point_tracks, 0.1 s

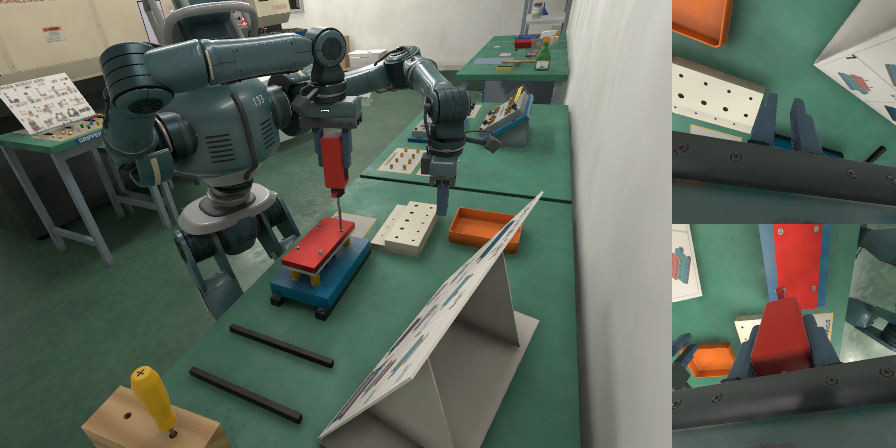R -3 -127 764, 9 84 53, -95 -10 31, 42. L 222 -36 797, 9 85 51, -31 51 -80, 16. Base. Camera 565, -9 -85 -52
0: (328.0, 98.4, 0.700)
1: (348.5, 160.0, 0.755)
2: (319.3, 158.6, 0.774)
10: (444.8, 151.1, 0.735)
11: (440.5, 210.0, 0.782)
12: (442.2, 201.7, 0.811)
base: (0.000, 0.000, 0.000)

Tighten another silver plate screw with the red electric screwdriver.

0: (329.0, 102.2, 0.703)
1: (346.6, 163.3, 0.759)
2: (322.6, 162.0, 0.775)
10: (445.0, 151.3, 0.735)
11: (440.7, 210.2, 0.782)
12: (442.3, 201.8, 0.811)
